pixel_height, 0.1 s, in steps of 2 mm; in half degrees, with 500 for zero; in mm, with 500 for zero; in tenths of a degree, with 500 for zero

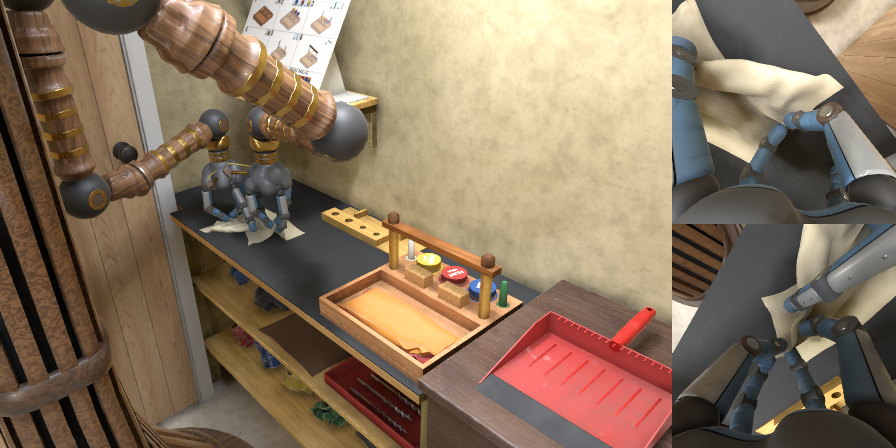R -209 675 1348, -3 100 3, 80 0 60, 0, tips 0 -7 177, 42 0 179, 0 13 181, -33 0 179. L -351 715 1474, 2 100 -3, -78 0 -62, 1, tips 0 13 172, 136 0 165, 0 -8 169, -136 0 166. Base. Camera 1531, -2 46 89, 100 5 0

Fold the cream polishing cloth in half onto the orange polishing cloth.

R271221428t500502499i500500500m500492496r500500500 L229216409500500500518t500508507i510500492m500488510r489500491 B500500500
